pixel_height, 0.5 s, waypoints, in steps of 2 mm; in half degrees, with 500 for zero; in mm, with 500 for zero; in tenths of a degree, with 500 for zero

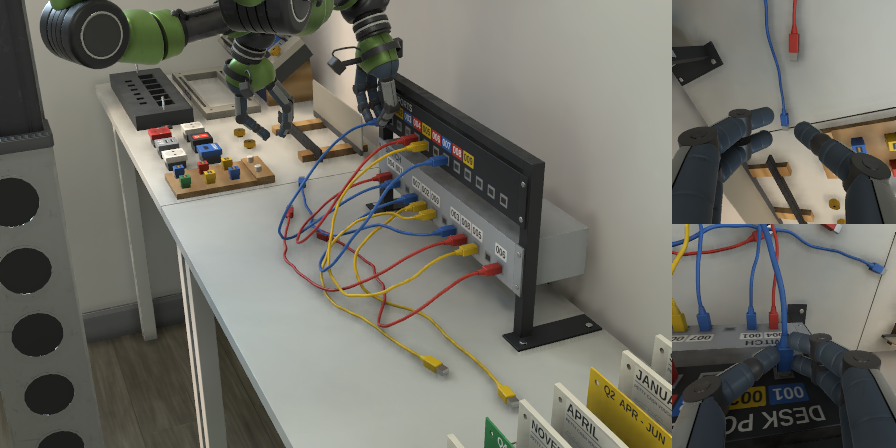R 57 522 1499, 1 98 18, -48 -15 86, 7, tips 0 -12 144, 12 11 146, -12 13 146. L -133 581 1612, 30 95 7, -95 29 12, 18, tips 0 18 145, 12 -17 146, -12 -17 146. Base. Camera 1527, -1 43 90, 100 3 0

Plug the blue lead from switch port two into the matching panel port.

R385114503500500500493t500516492i500487495m500485494 L272128473500500500501t500500500i500500500m500499500 B500500500
